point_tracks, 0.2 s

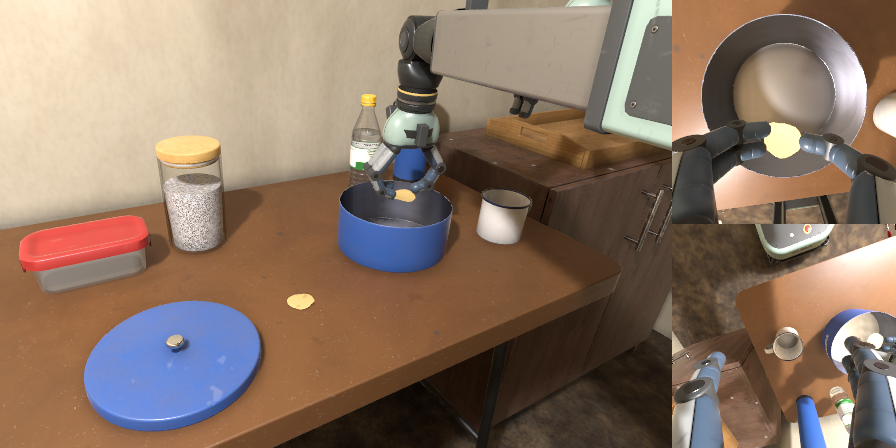R 349 -182 698, -4 89 46, -96 9 -25, 126, tips 0 -75 146, 12 74 147, -12 74 147. L 112 -50 766, -6 85 52, 96 -10 27, 29, tips 0 24 129, 12 -20 130, -12 -25 131. Camera 412, 4 -89 -46
0: (585.0, 18.7, 0.643)
1: (601.4, 103.2, 0.716)
2: (521.3, 105.3, 0.680)
3: (0.000, -0.075, 0.146)
4: (0.012, 0.074, 0.147)
5: (-0.012, 0.074, 0.147)
10: (411.6, 124.4, 0.704)
11: (414.5, 192.1, 0.773)
12: (387.8, 194.3, 0.760)
13: (0.000, 0.024, 0.129)
14: (0.012, -0.020, 0.130)
15: (-0.012, -0.025, 0.131)

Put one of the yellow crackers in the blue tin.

0: (584.9, 18.7, 0.643)
1: (601.3, 103.2, 0.716)
2: (521.2, 105.3, 0.680)
10: (409.3, 149.2, 0.722)
11: (408.3, 213.6, 0.789)
12: (390.4, 215.4, 0.780)
13: (0.000, 0.021, 0.128)
14: (0.012, -0.021, 0.130)
15: (-0.012, -0.019, 0.129)
